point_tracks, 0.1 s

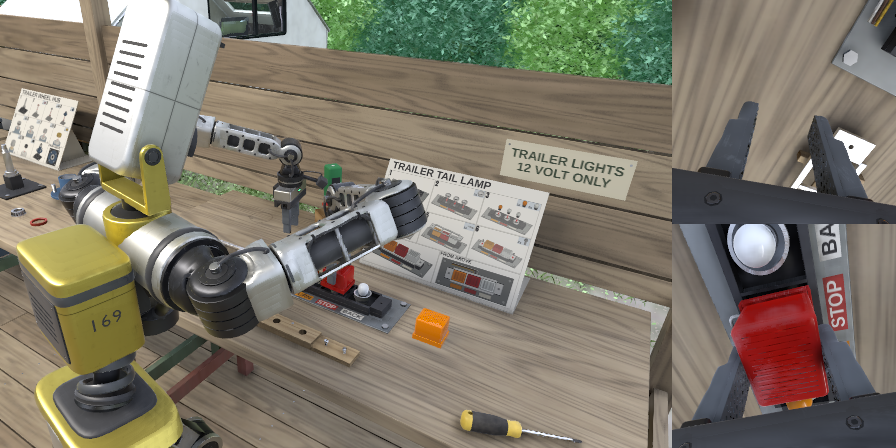R 5 118 1167, -5 85 52, -52 42 -74, 49. L -124 2 1331, -3 89 45, -31 41 -85, 40. Base. Camera 1514, 3 -90 -44
0: (339.8, 229.8, 1.104)
1: (344.4, 264.8, 1.192)
2: (329.5, 279.0, 1.141)
10: (289.6, 183.1, 1.277)
11: (285.6, 228.3, 1.305)
12: (294.2, 219.3, 1.356)
base: (0.000, 0.000, 0.000)

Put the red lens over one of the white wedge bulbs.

0: (339.5, 231.5, 1.107)
1: (343.1, 267.2, 1.192)
2: (330.4, 279.4, 1.148)
10: (289.5, 183.1, 1.277)
11: (285.5, 228.3, 1.305)
12: (294.1, 219.2, 1.356)
